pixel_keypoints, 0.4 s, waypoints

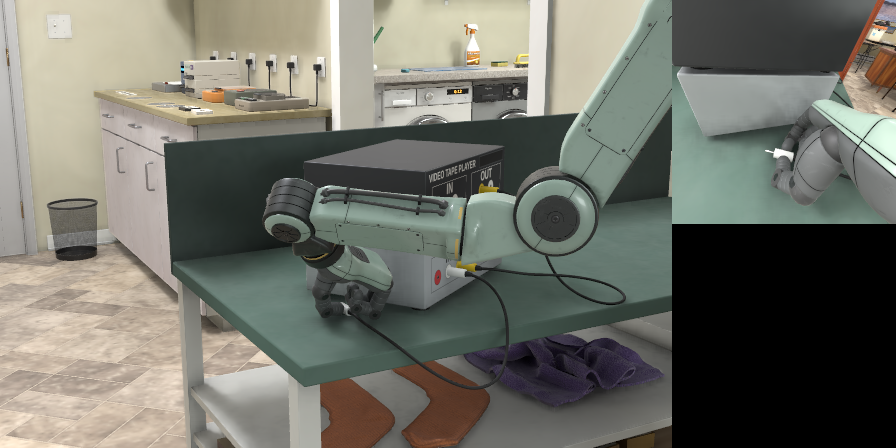R 18 142 1380, -14 80 58, 93 -10 36, 0, tips 23 40 128, 25 67 130, 8 52 78, -13 49 71. Base. Camera 440, -2 -98 -22

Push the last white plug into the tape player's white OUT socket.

R522504493505596494514595493t500504498i501495498m500501498r500502496
